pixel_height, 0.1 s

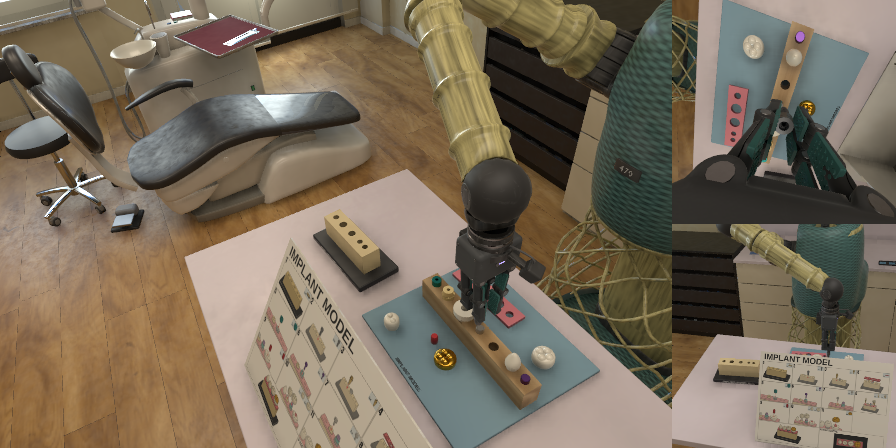R 162 643 499, 0 100 1, -89 0 -45, 19. Base. Camera 794, -8 66 74, 99 12 0

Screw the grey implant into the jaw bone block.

R452279154500499499490 B500500500
